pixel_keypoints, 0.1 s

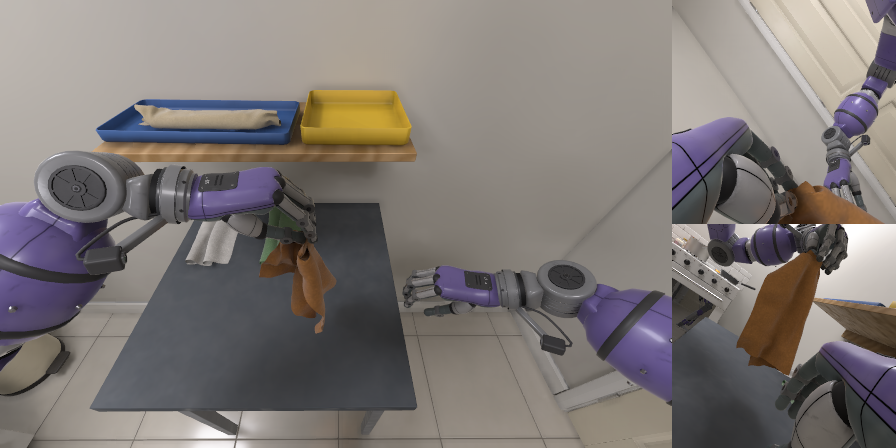R 164 160 505, -48 53 70, -84 -51 -19, 34, tips 14 23 124, 21 72 125, 4 72 125, -13 72 122. L -48 17 351, 56 51 65, -81 51 30, 0, tips 17 -48 121, 23 -60 126, 4 -53 124, -13 -51 122. Base. Head 0 45. Camera 561, 0 -71 -70

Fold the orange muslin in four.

R633576525594620522571600520t500500500i500500500m500500500 L398425538462511530473500531t501483491i497519493m500504498r500500500 B488502500
